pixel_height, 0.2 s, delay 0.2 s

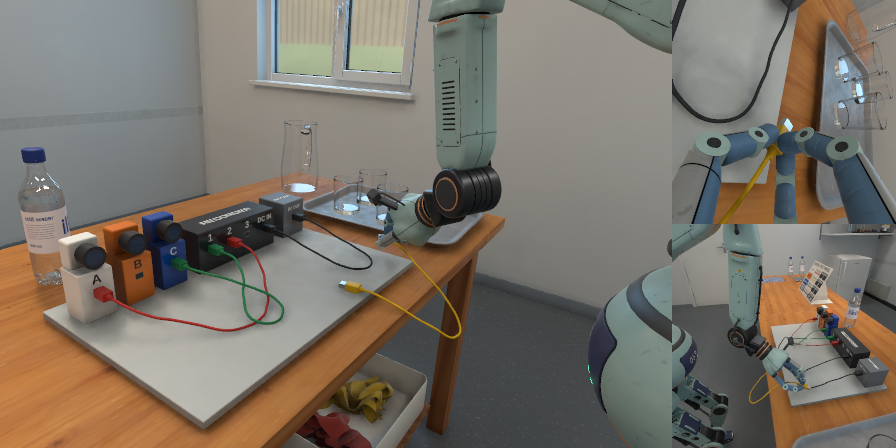R 120 317 816, -32 59 74, 68 -41 61, 5, tips 0 -14 146, 2 1 140, -12 9 146. Base. Camera 389, 2 34 94, 100 -5 0

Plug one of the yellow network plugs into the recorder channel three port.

R347226091505480503496t500519489i493498496m519477481 B500500500
